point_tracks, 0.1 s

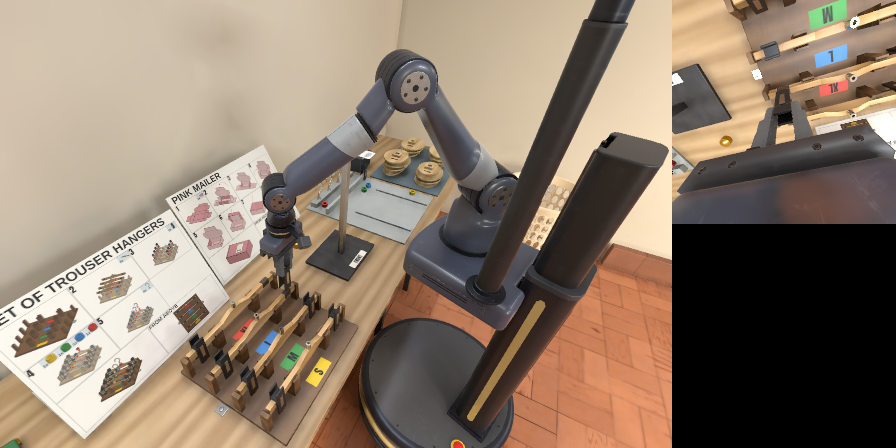R -132 111 855, -4 80 60, -48 51 -71, 23. Base. Camera 776, 4 -80 -60
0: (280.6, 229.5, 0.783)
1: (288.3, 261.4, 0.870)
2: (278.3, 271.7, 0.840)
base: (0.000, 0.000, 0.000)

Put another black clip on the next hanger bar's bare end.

0: (280.8, 231.1, 0.786)
1: (285.8, 265.5, 0.865)
2: (281.2, 270.2, 0.851)
